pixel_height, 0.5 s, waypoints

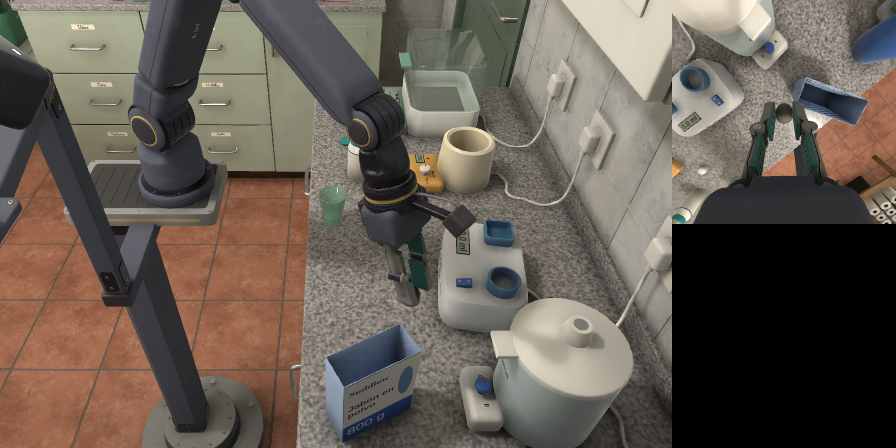R 104 532 453, 26 94 -22, -66 0 -75, 22. Camera 743, 0 68 73, 100 -1 0

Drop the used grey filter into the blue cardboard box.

R375330196500513501497
